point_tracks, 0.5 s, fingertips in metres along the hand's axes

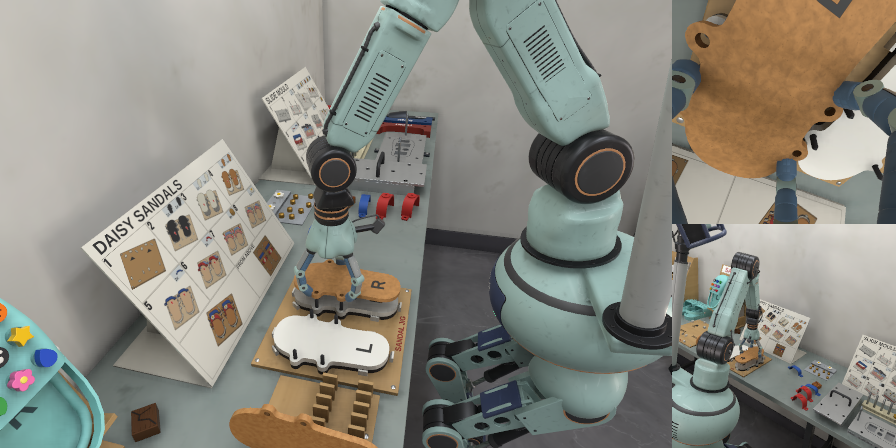R -7 115 793, 1 85 53, -22 52 -82, 92, tips 0 -70 146, 37 25 146, -39 25 147. Base. Camera 587, -1 -84 -54
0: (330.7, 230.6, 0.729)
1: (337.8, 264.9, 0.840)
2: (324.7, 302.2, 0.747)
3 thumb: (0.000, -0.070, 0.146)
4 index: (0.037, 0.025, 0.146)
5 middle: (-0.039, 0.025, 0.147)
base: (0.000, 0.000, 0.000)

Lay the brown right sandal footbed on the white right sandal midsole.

0: (331.6, 236.0, 0.738)
1: (337.4, 271.2, 0.842)
2: (326.2, 303.7, 0.763)
3 thumb: (0.000, -0.062, 0.148)
4 index: (0.025, 0.020, 0.144)
5 middle: (-0.027, 0.019, 0.145)
